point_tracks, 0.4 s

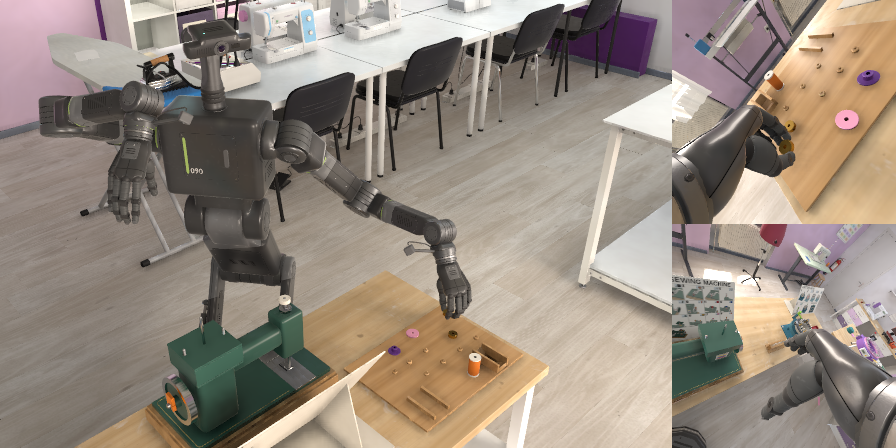R -413 -42 1496, 1 85 52, -17 52 -84, 96, tips 15 -12 123, 21 106 124, 4 106 125, -13 107 122, -28 104 102. L 309 243 1941, 0 86 52, -34 -49 81, 17, tips 15 -32 124, 21 -63 126, 4 -64 125, -12 -58 122, -28 -61 109. Base. Camera 1280, -1 -85 -52
0: (133.4, 152.7, 1.433)
1: (152.9, 190.4, 1.544)
2: (131.3, 217.1, 1.447)
3: (0.015, -0.012, 0.123)
4: (0.021, 0.106, 0.124)
5: (0.004, 0.106, 0.125)
6: (-0.013, 0.107, 0.122)
7: (-0.028, 0.104, 0.102)
10: (449.5, 274.8, 1.879)
11: (442.7, 306.2, 1.956)
12: (448.9, 314.0, 1.926)
13: (0.015, -0.032, 0.124)
14: (0.021, -0.063, 0.126)
15: (0.004, -0.064, 0.125)
16: (-0.012, -0.058, 0.122)
17: (-0.028, -0.061, 0.109)
base: (0.000, 0.000, 0.000)

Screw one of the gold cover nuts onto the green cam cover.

0: (133.3, 153.0, 1.432)
1: (152.8, 190.6, 1.544)
2: (131.2, 217.4, 1.447)
10: (432.9, 273.4, 1.798)
11: (425.9, 308.4, 1.867)
12: (429.3, 313.2, 1.849)
13: (0.016, -0.042, 0.121)
14: (0.021, -0.055, 0.124)
15: (0.004, -0.061, 0.124)
17: (-0.028, -0.060, 0.109)
